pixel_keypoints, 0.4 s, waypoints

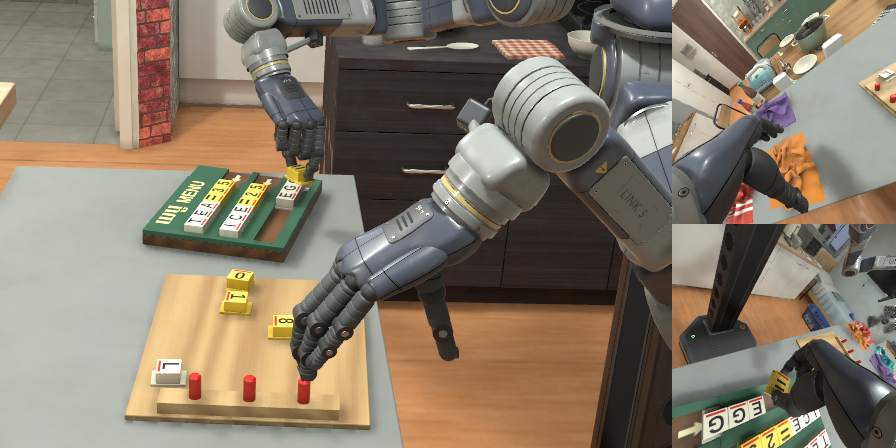R -54 -86 1682, -5 92 39, 63 33 -71, 12, tips 15 29 124, 15 66 125, 6 45 62, -11 43 56, -22 42 51. L 34 102 911, -5 91 41, 99 -1 15, 96, tips 15 12 123, 21 -106 124, 4 -106 125, -13 -107 122, -28 -104 102. Base. Camera 716, 5 -91 -41

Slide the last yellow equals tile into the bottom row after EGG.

R467284550460392545472395555t501513496i502486496m500500500r500500500l500500500 L550485500 B500500500
